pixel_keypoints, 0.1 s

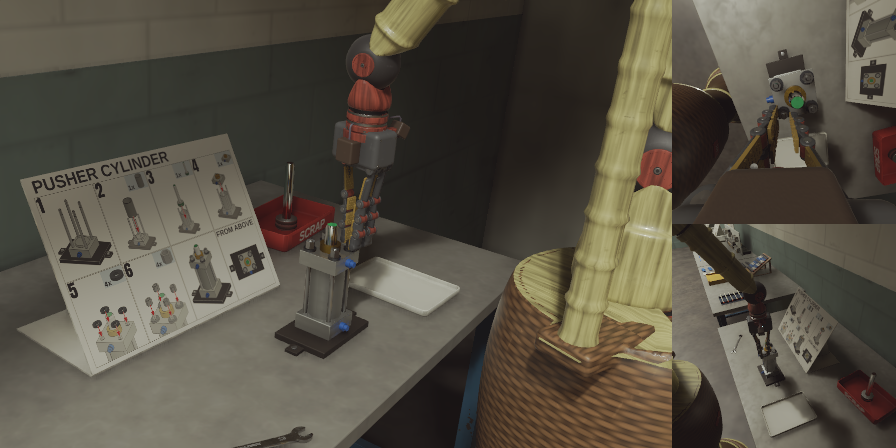R 30 15 1211, -9 92 37, -72 -32 62, 18. Base. Camera 641, 9 -92 -37

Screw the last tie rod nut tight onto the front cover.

R525408500528520497507506502 B500500500
